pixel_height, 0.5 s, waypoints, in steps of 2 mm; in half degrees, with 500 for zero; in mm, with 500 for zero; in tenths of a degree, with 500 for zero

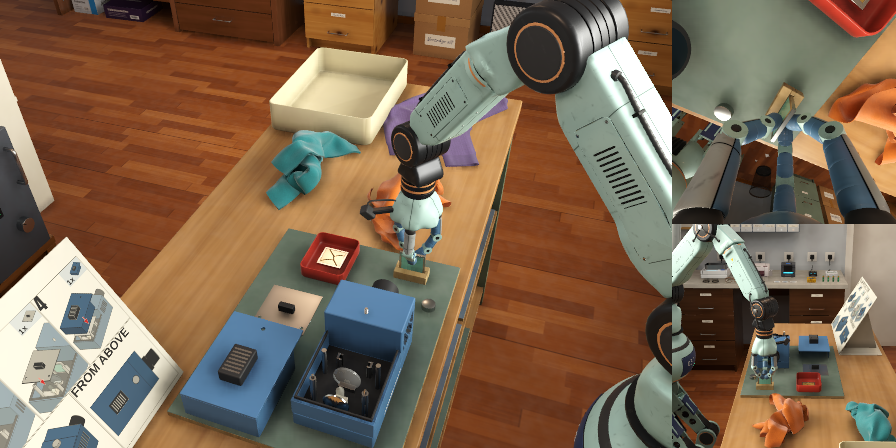R 130 812 889, 1 100 -1, 35 0 94, 3, tips 0 -11 147, 7 6 145, -6 6 146. Base. Camera 1679, -1 64 77, 100 2 0

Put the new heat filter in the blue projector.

R405240470500500500497t500508496i494496497m507495496 B500500500
